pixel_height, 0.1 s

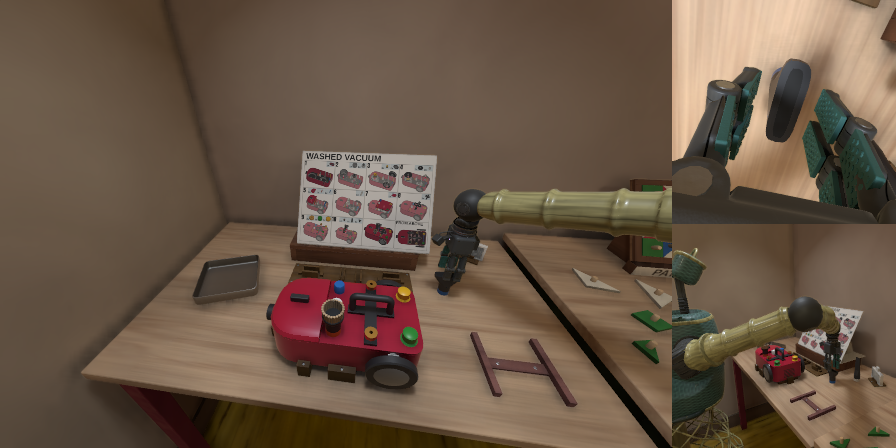R 363 521 573, 0 100 1, 15 -1 99, 49. Base. Camera 624, 0 52 85, 100 0 0

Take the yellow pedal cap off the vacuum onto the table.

R446266130500522500500 B500500500
